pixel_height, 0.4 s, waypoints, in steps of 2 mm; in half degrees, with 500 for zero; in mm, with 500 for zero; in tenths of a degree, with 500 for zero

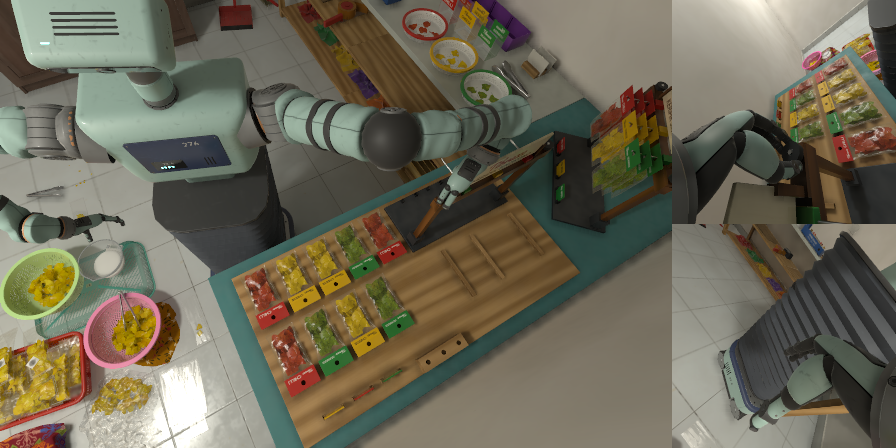R -693 1007 411, 0 100 -1, 77 1 63, 81, tips 13 -10 103, 18 89 104, 3 90 105. L 285 669 374, 0 100 0, 54 0 84, 22, tips 13 -22 104, 18 -58 105, 3 -55 105. Base. Camera 1749, 4 91 41, 100 -4 0

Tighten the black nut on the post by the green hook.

R105230371 L445195540500431500504t500503500i500498500m500498500 B500500500
